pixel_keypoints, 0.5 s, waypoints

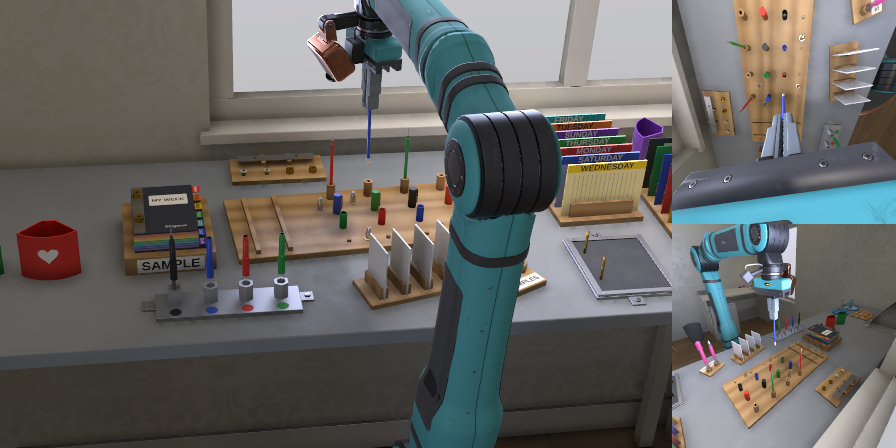R 57 -204 1853, -3 85 53, 44 48 -76, 2. Camera 1047, 3 -85 -52

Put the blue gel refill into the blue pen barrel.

R439229416436334418440341420
